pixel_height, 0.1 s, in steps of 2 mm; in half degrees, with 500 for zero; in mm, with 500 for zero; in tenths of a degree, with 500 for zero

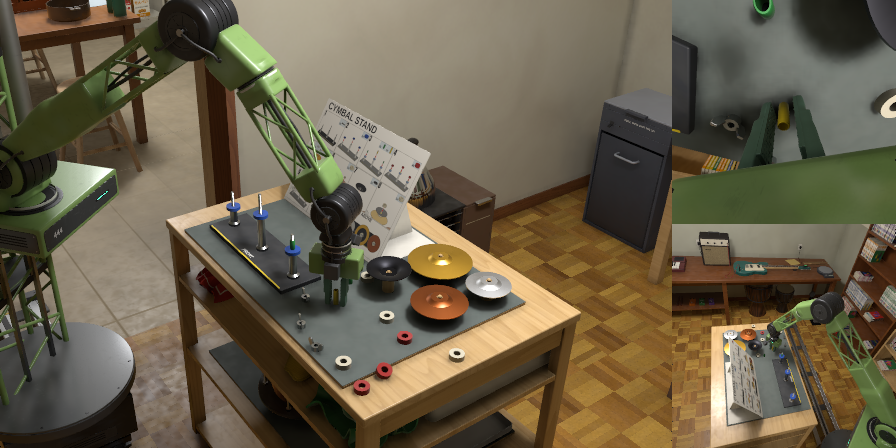R 5 1036 1432, 0 100 0, 96 0 -27, 24. Base. Camera 1805, 0 50 87, 100 0 0

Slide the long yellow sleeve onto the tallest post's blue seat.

R335303385500500500484 B500500500
